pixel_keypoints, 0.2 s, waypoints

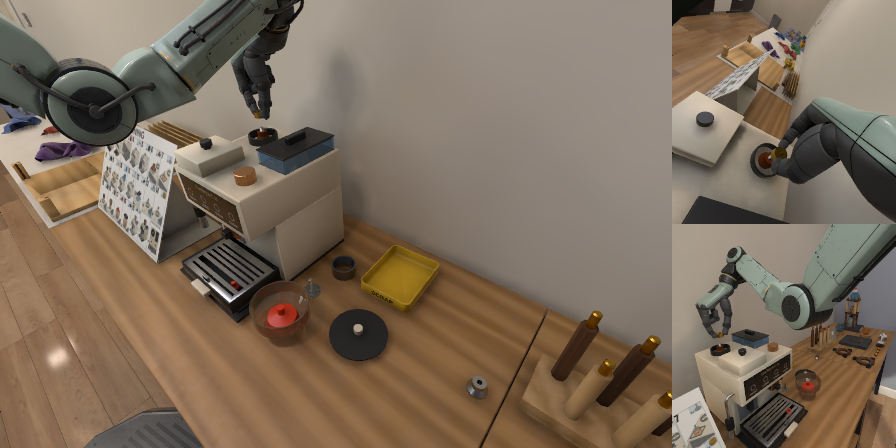R -167 -251 733, 6 80 60, -65 -42 63, 9, tips 19 36 149, 21 74 150, 8 54 75, -13 52 67. Camera 1309, -6 -80 -60

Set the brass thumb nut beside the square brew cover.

R418231471431327478428324472t502513497i502487496m500500500r500500500
